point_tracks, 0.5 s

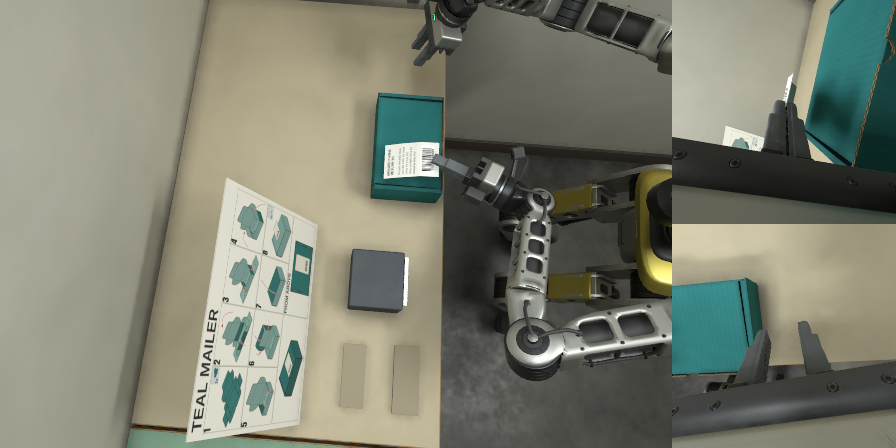R 180 -371 998, -32 27 91, -6 -96 27, 31. L 209 -128 943, -87 -45 18, 6 28 96, 0. Base. Camera 1011, 1 -27 -96
0: (448.1, 13.8, 0.890)
1: (419.3, 61.9, 0.992)
2: (416.7, 41.5, 1.005)
10: (491.7, 186.3, 0.921)
11: (436.2, 162.5, 0.952)
12: (437.7, 158.5, 0.933)
base: (0.000, 0.000, 0.000)

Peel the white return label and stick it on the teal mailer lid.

0: (437.6, 46.4, 0.883)
1: (409.6, 91.5, 0.985)
2: (407.2, 70.6, 0.999)
10: (490.7, 149.0, 0.957)
11: (437.3, 127.7, 0.991)
12: (438.6, 123.2, 0.972)
